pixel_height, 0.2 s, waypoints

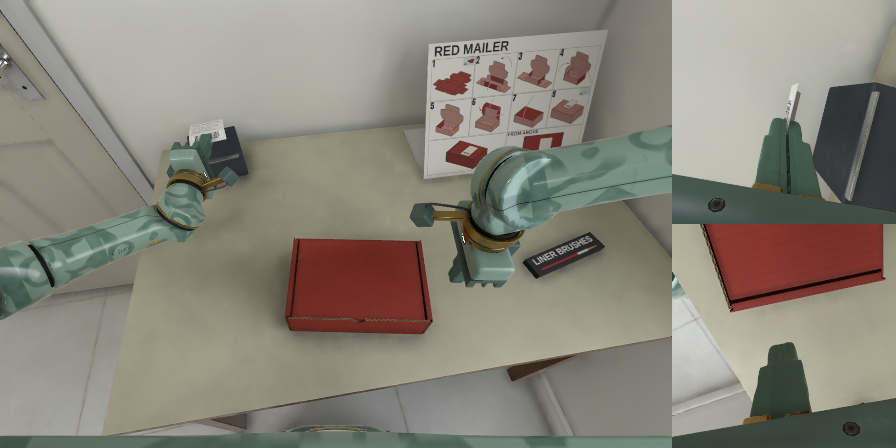R 193 472 233, 0 100 0, 1 0 100, 0. L -276 471 546, 0 5 100, 4 100 -5, 0. Base. Head 0 55. Camera 619, 0 82 57, 100 0 0

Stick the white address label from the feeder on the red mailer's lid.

R456273147 L205137156500500500500 B500500500 E501500
